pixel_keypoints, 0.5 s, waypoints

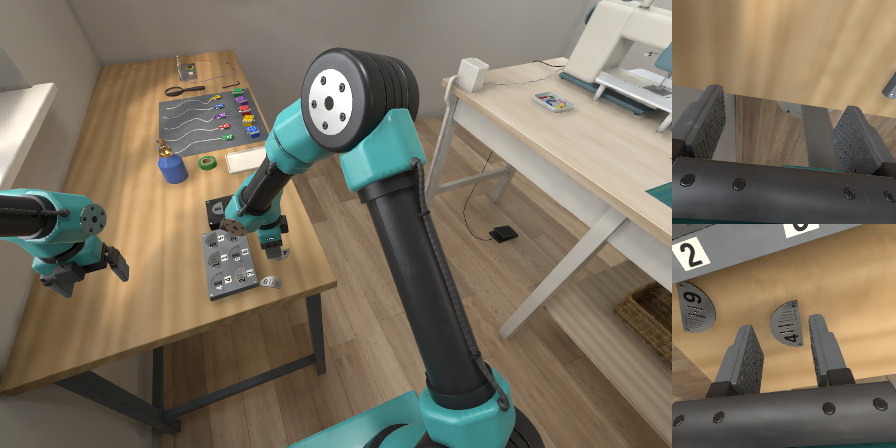R -170 59 833, -1 68 73, -27 -71 65, 42. L -495 114 642, 0 67 74, 93 -27 24, 94. Camera 700, 0 -67 -74

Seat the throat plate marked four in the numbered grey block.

R432488508441548508437522508 L223526500
